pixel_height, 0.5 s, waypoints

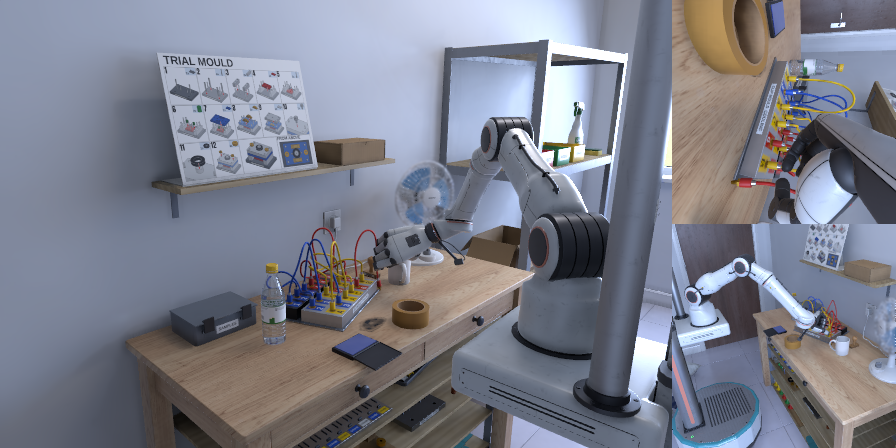R 151 544 1548, -47 61 64, -81 -1 -59, 2, tips 25 49 153, 26 84 155, 9 61 104, -14 57 93, -31 56 84. Base. Camera 641, 0 25 97, 100 0 0

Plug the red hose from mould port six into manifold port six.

R381265095501500500504t500497502i499503502m500500501r500501501l500500501 B500500500
